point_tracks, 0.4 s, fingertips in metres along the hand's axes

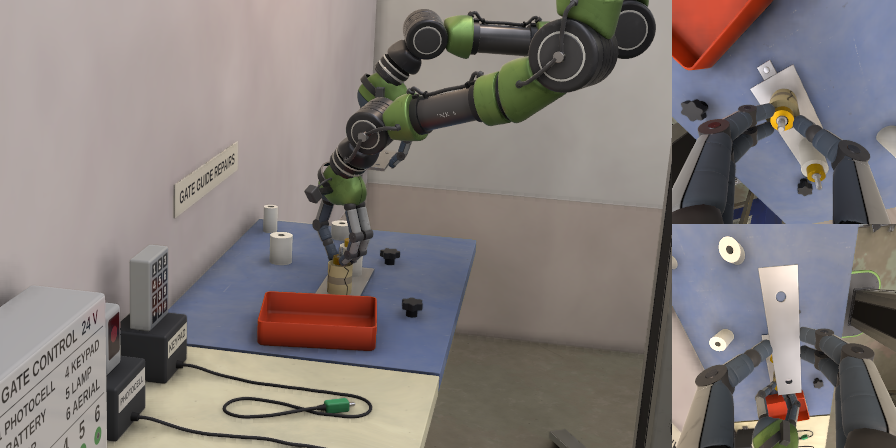R 82 -120 2023, -2 96 27, 98 7 -18, 25, tips 0 -20 144, 12 22 146, -12 22 146. L 8 49 1866, -2 97 25, -71 -19 68, 20, tips 0 18 145, 12 -18 146, -12 -18 146. Base. Camera 633, 4 -96 -27
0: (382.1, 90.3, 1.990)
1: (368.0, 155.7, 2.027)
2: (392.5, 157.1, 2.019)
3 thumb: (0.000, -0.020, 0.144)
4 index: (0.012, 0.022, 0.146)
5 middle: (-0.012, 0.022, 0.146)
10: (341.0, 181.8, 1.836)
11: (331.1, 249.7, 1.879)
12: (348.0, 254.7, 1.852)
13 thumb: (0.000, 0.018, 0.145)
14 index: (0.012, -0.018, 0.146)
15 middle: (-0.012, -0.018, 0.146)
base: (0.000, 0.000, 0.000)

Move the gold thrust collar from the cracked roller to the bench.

0: (382.1, 90.1, 1.990)
1: (372.0, 155.7, 2.025)
2: (388.4, 156.6, 2.020)
3 thumb: (0.000, 0.010, 0.129)
4 index: (0.012, -0.006, 0.134)
5 middle: (-0.012, -0.004, 0.135)
10: (341.2, 178.6, 1.835)
11: (334.7, 247.6, 1.873)
12: (344.7, 250.5, 1.857)
13 thumb: (0.000, 0.014, 0.144)
14 index: (0.012, -0.014, 0.145)
15 middle: (-0.012, -0.015, 0.145)
